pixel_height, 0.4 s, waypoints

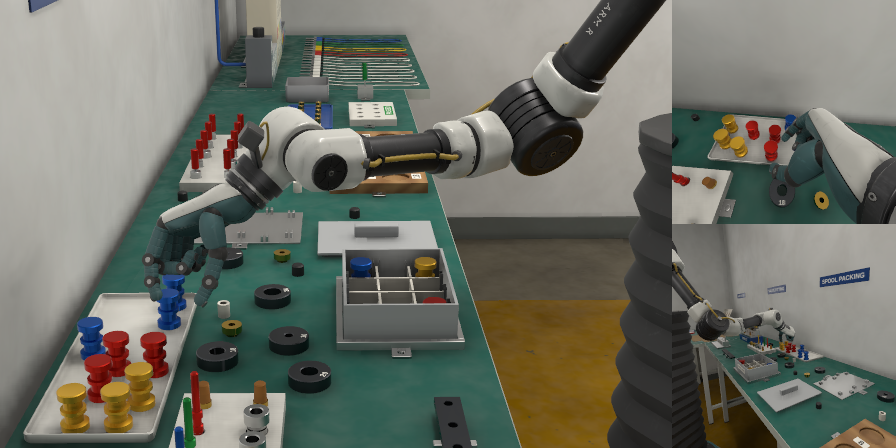R -184 455 1002, -14 84 -52, -97 -2 23, 24, tips 15 20 124, 15 74 125, 6 43 74, -10 40 66, -22 39 59. Base. Camera 551, 0 35 94, 100 0 0

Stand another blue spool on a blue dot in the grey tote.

R089290090506535498501t500500500i500500500m500500500r500500499l500500500 B500500500
